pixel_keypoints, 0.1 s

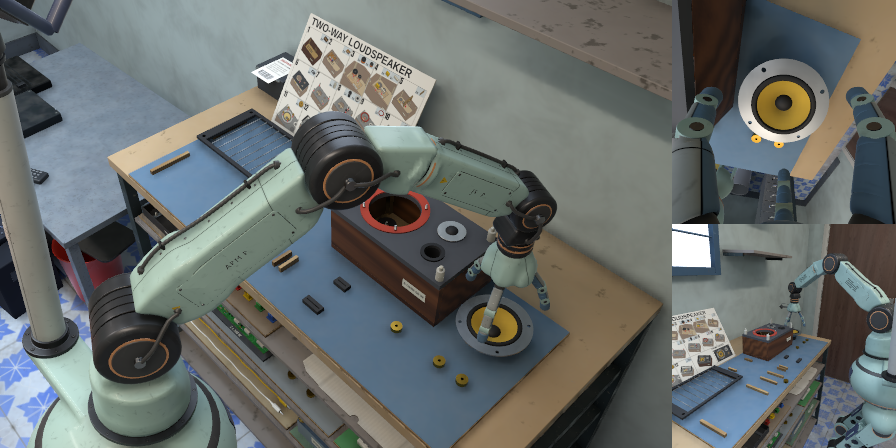R 297 145 1274, 0 72 69, 50 60 -62, 142, tips 0 -82 147, 71 41 147, -71 41 147. Base. Camera 1115, 0 -72 -70

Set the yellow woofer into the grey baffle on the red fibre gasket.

R669568517631591516687679517t500501500i500500500m500500500 B500500500
